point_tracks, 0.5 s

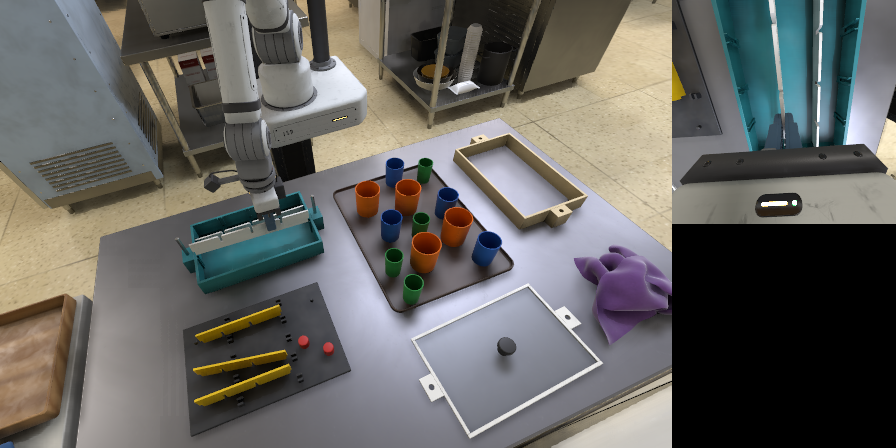R -148 -1 767, 3 66 75, -35 -69 63, 3. Base. Camera 649, -7 -64 -76
0: (258.7, 182.4, 0.677)
1: (270.6, 226.0, 0.760)
2: (268.2, 219.0, 0.774)
base: (0.000, 0.000, 0.000)

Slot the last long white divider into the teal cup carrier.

0: (262.8, 190.8, 0.697)
1: (273.7, 232.0, 0.780)
2: (271.6, 225.9, 0.793)
